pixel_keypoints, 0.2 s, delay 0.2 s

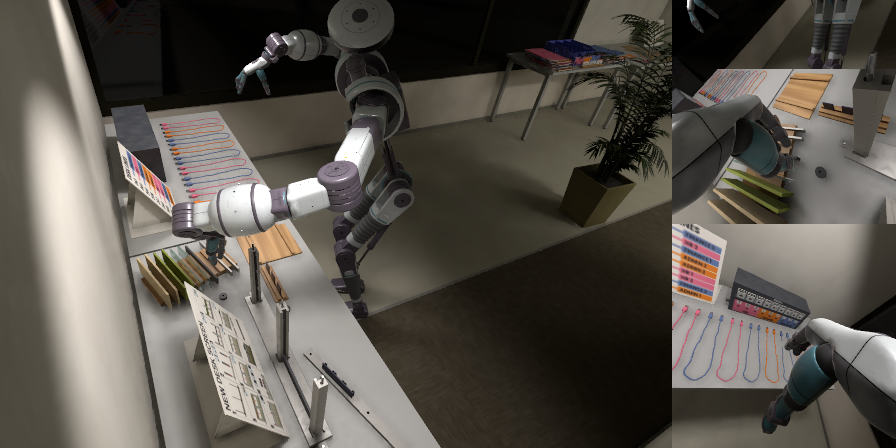R -412 -668 2046, -8 77 63, -100 -3 -9, 119, tips 21 -14 152, 30 130 154, 6 130 155. L -403 112 1369, -9 82 56, -13 55 -83, 13, tips 21 -41 153, 30 -74 155, 6 -74 154. Base. Camera 1150, 8 -77 -63

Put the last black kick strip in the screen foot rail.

R417264500432302500404299500t500500500i500500500m500500500 L370497546367544541376535544t500500500i500500500m500500500 B500500500
